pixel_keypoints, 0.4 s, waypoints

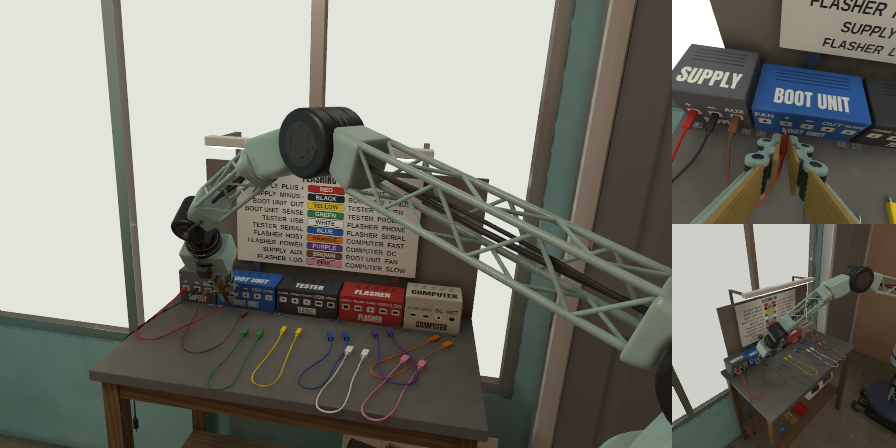R -315 202 1472, 8 63 77, 98 9 -17, 11. Camera 694, 4 -96 -28

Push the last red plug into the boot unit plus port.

R382567503389601502396602503
